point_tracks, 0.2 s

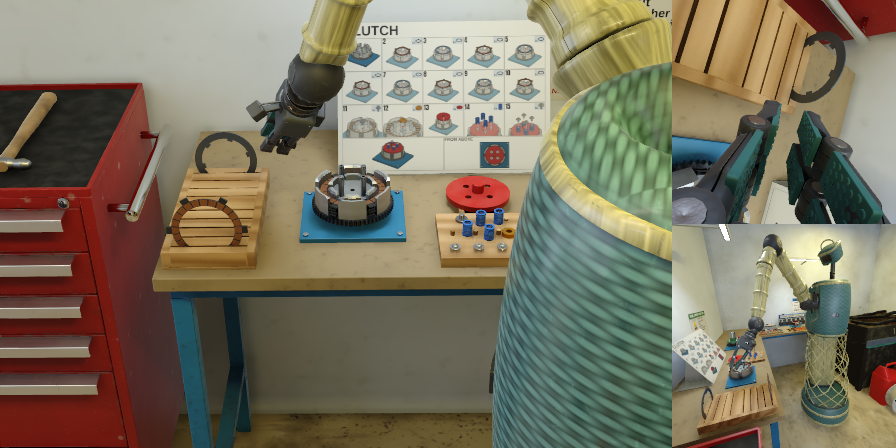R -105 -151 1632, -32 34 88, 0 -93 37, 18. Base. Camera 895, -3 -85 -53
0: (295.0, 106.9, 1.527)
1: (275.4, 147.5, 1.625)
2: (276.0, 128.2, 1.639)
base: (0.000, 0.000, 0.000)

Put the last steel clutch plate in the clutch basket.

0: (276.7, 87.2, 1.555)
1: (259.7, 136.3, 1.644)
2: (260.3, 119.1, 1.663)
